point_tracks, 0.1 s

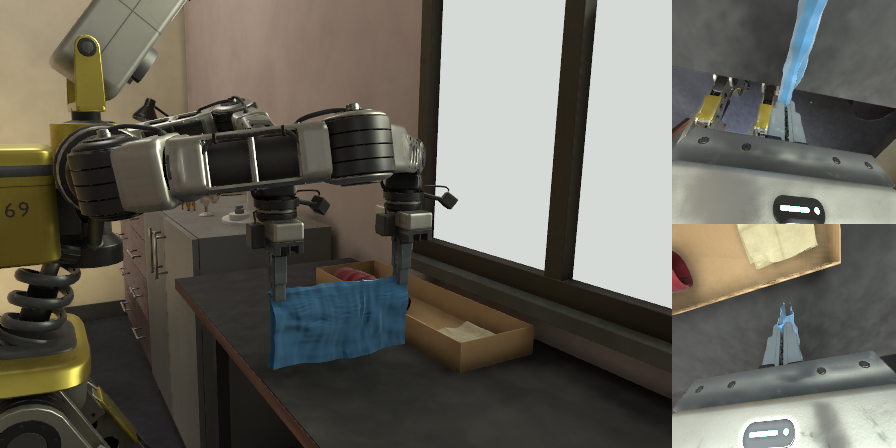R 114 92 972, -1 98 18, 43 17 -88, 2. L -93 108 874, -1 98 18, 44 17 -88, 2. Base. Camera 414, 1 -98 -18
0: (401.9, 207.7, 0.950)
1: (396.3, 273.6, 0.982)
2: (403.0, 276.7, 0.962)
10: (275.5, 216.7, 0.852)
11: (278.8, 293.5, 0.864)
12: (274.1, 289.6, 0.884)
base: (0.000, 0.000, 0.000)

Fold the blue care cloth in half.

0: (394.8, 214.2, 0.972)
1: (389.7, 278.7, 1.003)
2: (395.6, 281.6, 0.985)
10: (270.2, 223.6, 0.874)
11: (273.1, 298.2, 0.887)
12: (269.1, 294.7, 0.905)
